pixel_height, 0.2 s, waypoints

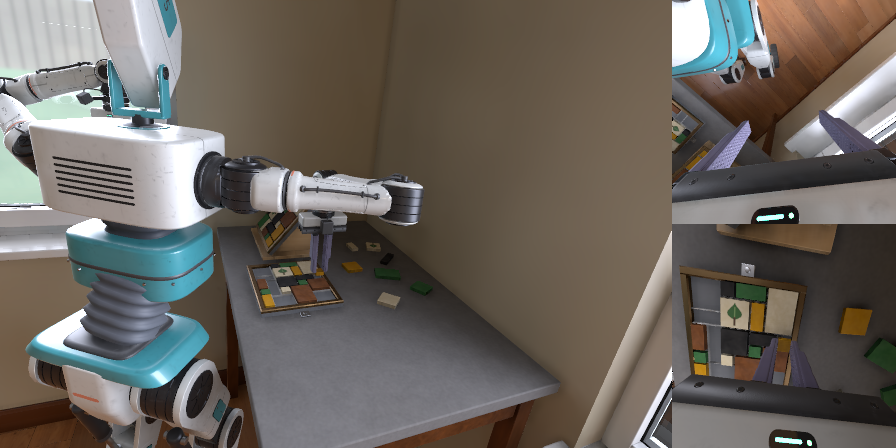R -4 497 959, 0 100 0, 93 -1 36, 23. L -579 276 1019, 0 100 0, -97 0 24, 128. Base. Camera 548, 3 35 94, 100 -9 0

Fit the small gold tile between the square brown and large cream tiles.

R318269041500499500491 L123170272 B500500500
